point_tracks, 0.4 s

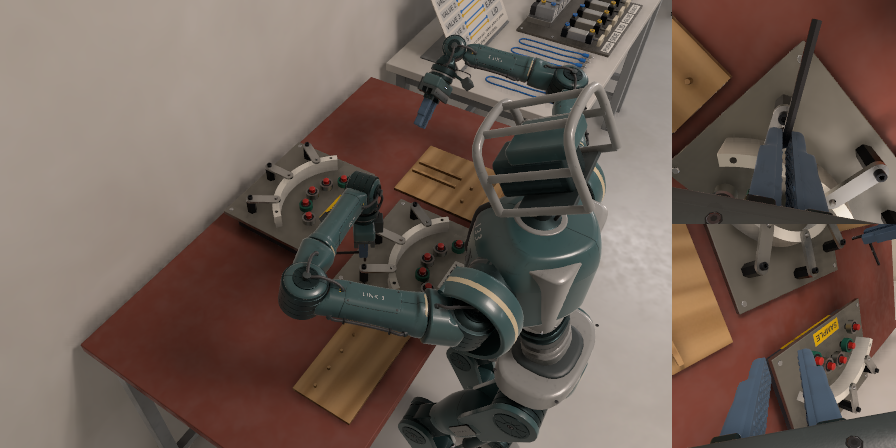R 227 -271 1642, -40 91 14, -45 -5 -89, 24. L 65 63 1468, 3 68 73, -2 -73 68, 5. Base. Camera 1239, -3 -68 -74
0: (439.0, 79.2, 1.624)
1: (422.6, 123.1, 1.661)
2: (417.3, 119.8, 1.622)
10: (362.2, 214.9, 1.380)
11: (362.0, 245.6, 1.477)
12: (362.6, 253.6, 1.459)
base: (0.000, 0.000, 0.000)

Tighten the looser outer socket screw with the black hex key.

0: (439.1, 79.2, 1.625)
1: (422.7, 123.1, 1.661)
2: (417.3, 119.8, 1.622)
10: (361.7, 214.2, 1.376)
11: (359.5, 246.4, 1.469)
12: (364.3, 251.7, 1.458)
